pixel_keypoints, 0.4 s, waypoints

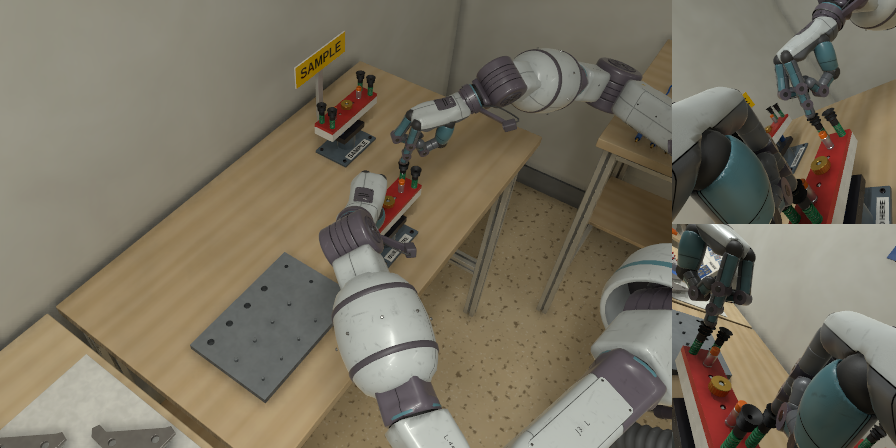R 153 -148 1369, -44 67 60, -87 -14 -48, 0, tips 29 54 100, 26 60 154, 9 55 93. L 71 -26 1262, 6 25 97, -10 96 -25, 0, tips 30 -55 100, 26 -60 154, 8 -54 93. Camera 1123, 0 -66 -75

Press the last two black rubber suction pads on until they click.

R597339503572402503565400503t500501501i500499500m500500500 L534455505t500500500i500500500m500500500
